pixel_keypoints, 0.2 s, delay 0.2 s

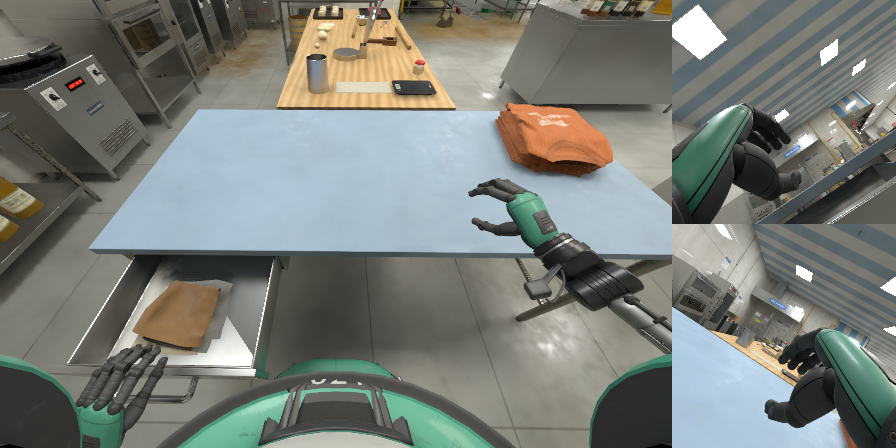R 312 -36 494, -33 -19 93, -18 -95 -26, 49, tips 15 15 124, 21 79 126, 4 79 126, -12 80 122, -28 82 109. L -341 256 423, 18 -61 77, -14 76 64, 36, tips 15 -21 124, 21 -72 125, 4 -73 125, -13 -73 121, -27 -75 109. Base. Head 0 48. Camera 1335, 0 -61 -79

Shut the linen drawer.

R702487501639494499639453502t500500500i500500500m500500500r500499500l501499500 L230886427307757447288744429t500500500i500500500m500500500r500500500l500501500 B500500500
